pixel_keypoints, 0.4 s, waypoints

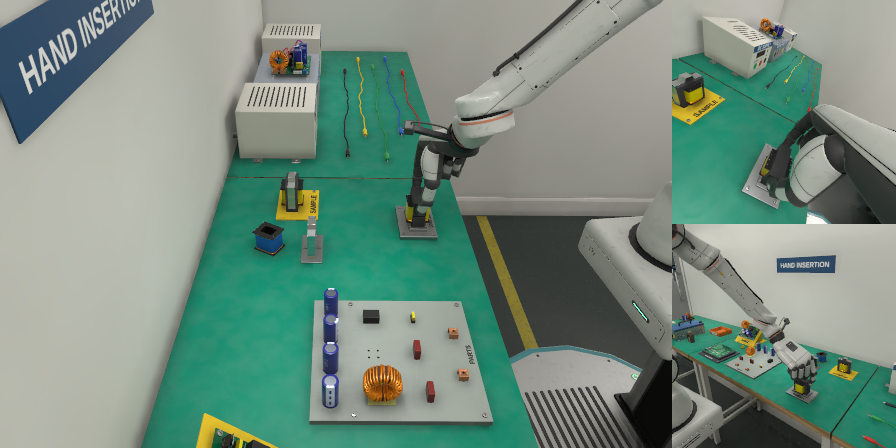R 178 -61 1113, -17 79 58, 0 -59 81, 37, tips 21 26 176, 22 106 178, 9 64 89, -14 60 79, -31 59 72. Camera 690, 1 -80 -60

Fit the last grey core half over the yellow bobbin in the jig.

R598384501583465507580449496t502520497i501481497m500500500r500500500l501500500
